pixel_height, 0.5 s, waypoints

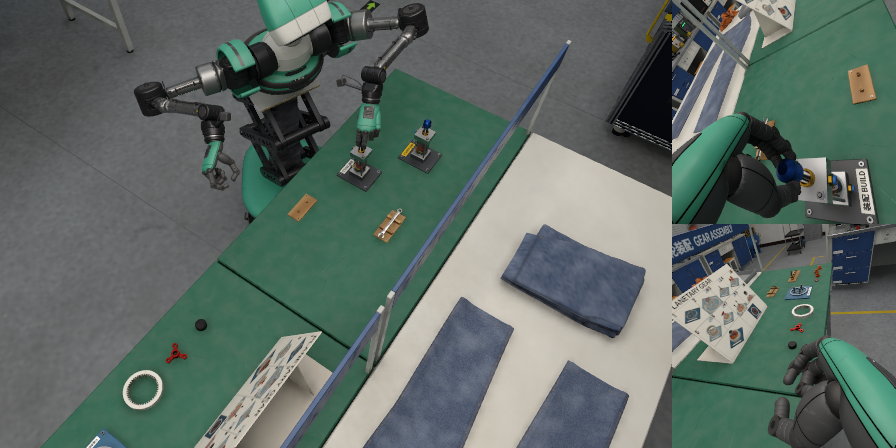R -288 1303 984, 60 67 -44, -60 2 -80, 7, tips 17 32 106, 18 63 108, 7 43 74, -10 40 66, -21 39 59. L 110 1390 1243, 0 100 0, 13 0 99, 19, tips 15 -28 124, 24 -63 126, 6 -62 125, -10 -43 56, -22 -41 51. Base. Camera 1574, 1 84 55, 100 -2 0

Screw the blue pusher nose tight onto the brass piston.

R231184271t500500500i500500500m500500500r500500500l500500499 L361140183500610501485t501488497i499508498m500506498r500500500l501501501 B500500500
